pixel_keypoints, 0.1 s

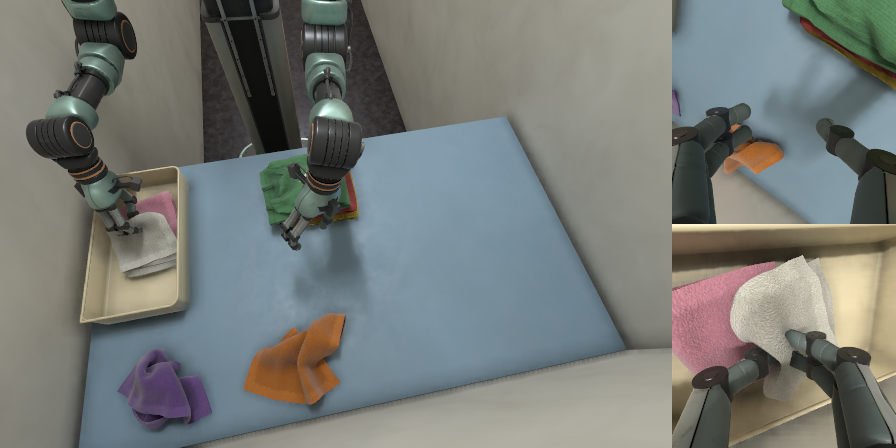R -473 3 739, 8 67 73, 11 73 -68, 3, tips 0 -10 144, 12 9 145, -12 10 146. L -55 16 655, -22 58 78, 74 -43 52, 61, tips 0 39 146, 12 -38 147, -12 -38 147. Base. Camera 760, 0 -40 -92

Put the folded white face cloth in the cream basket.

R267436505300490504297497511t500525485i500480489m500478488 L483453500t500501500i500500500m500499500 B500500500
